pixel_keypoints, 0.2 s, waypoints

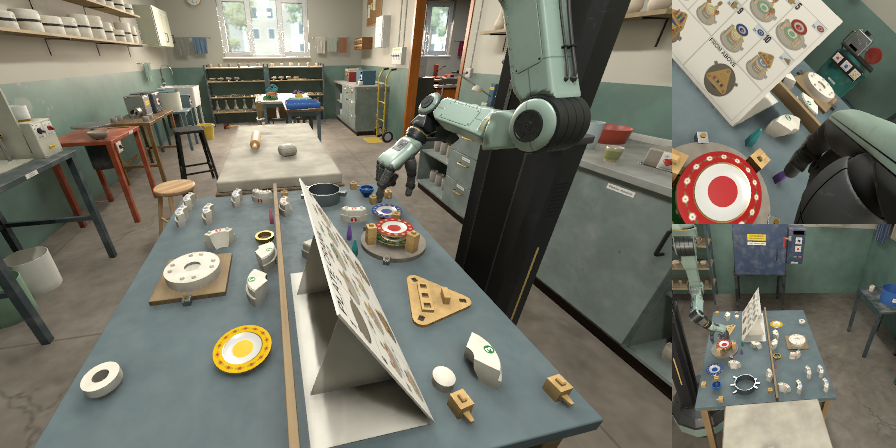R 174 -89 904, -2 87 50, -89 21 -40, 59, tips 20 2 149, 19 108 151, 8 52 90, -13 49 79. Base. Camera 501, -1 -88 -48

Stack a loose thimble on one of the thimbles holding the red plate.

R558377550564434530546435564t500516500i500491499m500500500r500500499 B501500500
